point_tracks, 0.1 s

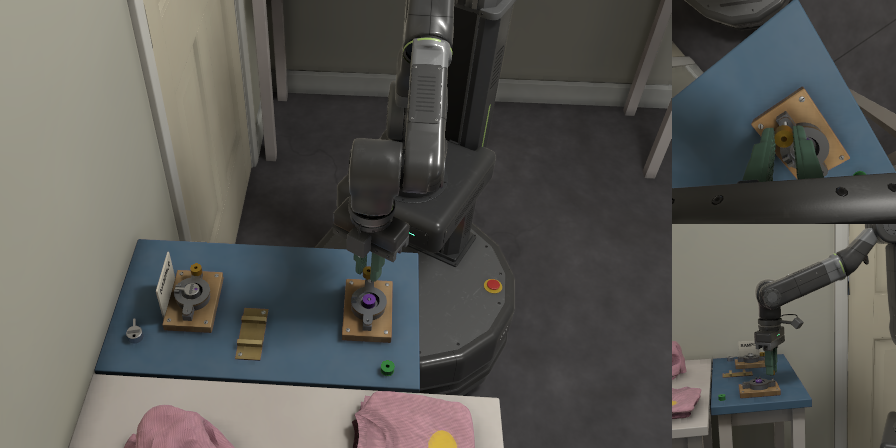R 53 74 1236, 0 69 72, 83 40 -38, 17. Base. Camera 1792, 0 -69 -72
0: (370.3, 216.8, 1.149)
1: (357.9, 263.2, 1.243)
2: (377.4, 273.0, 1.229)
base: (0.000, 0.000, 0.000)

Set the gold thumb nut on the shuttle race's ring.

0: (372.3, 216.9, 1.152)
1: (359.9, 266.4, 1.242)
2: (378.9, 269.7, 1.237)
